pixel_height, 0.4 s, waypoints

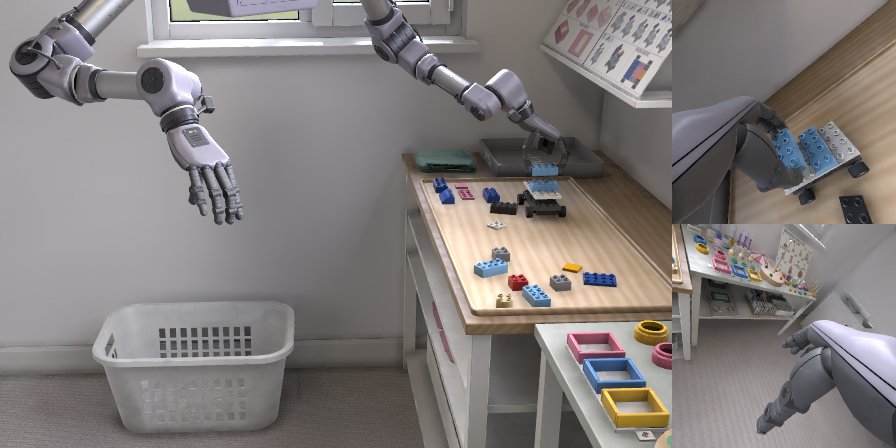R -211 477 1427, 0 100 0, 67 0 -74, 96, tips 15 -12 123, 26 105 124, 5 106 125, -16 106 122, -40 102 103. L 502 620 2124, 0 100 0, -100 0 -2, 57, tips 16 -12 125, 24 -84 125, 5 -84 125, -12 -43 56, -28 -40 51. Base. Camera 732, 0 34 94, 100 1 0

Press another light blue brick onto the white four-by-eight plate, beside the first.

R212205254 L541168108498501500485t504457487i498523497m500523494r500501500l500500500 B500500500
